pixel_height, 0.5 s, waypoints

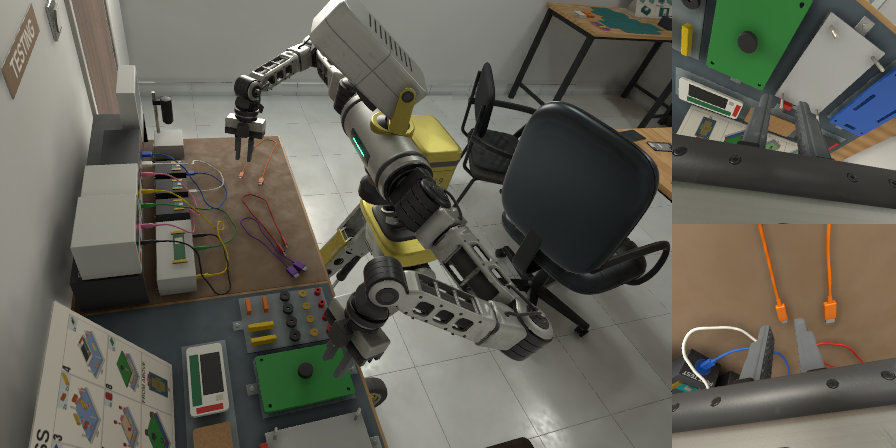R -155 836 1130, -1 98 -22, 100 -1 -9, 24. L 111 720 402, -22 97 -14, 54 0 -84, 26. Base. Camera 902, 11 69 72, 99 -15 0

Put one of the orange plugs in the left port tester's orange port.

R241170015500502500500 B500500500
